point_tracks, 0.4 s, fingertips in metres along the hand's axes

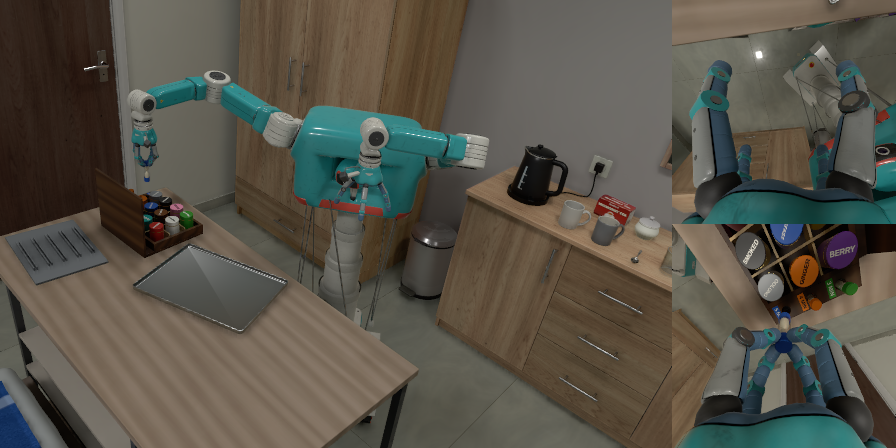R -650 -212 1935, -11 85 52, -92 -29 28, 14, tips 0 -14 122, 14 0 123, 0 13 122, -14 0 123. L 75 -56 1593, -12 85 52, -99 -15 3, 126, tips 0 73 123, 73 0 123, 0 -73 123, -73 0 123. Base. Camera 1071, 12 -85 -51
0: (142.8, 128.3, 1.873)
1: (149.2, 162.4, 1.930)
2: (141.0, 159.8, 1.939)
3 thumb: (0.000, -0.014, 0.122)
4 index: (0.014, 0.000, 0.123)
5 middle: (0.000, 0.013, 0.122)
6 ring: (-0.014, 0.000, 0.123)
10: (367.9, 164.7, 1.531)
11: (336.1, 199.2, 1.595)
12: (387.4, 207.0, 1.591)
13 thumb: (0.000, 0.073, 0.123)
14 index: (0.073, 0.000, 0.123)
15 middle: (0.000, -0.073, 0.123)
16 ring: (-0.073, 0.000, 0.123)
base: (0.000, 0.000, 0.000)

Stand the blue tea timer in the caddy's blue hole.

0: (142.3, 139.9, 1.908)
1: (146.8, 172.4, 1.967)
2: (142.1, 170.9, 1.973)
3 thumb: (0.000, -0.006, 0.118)
4 index: (0.001, 0.000, 0.116)
5 middle: (0.000, 0.002, 0.116)
6 ring: (-0.001, 0.000, 0.116)
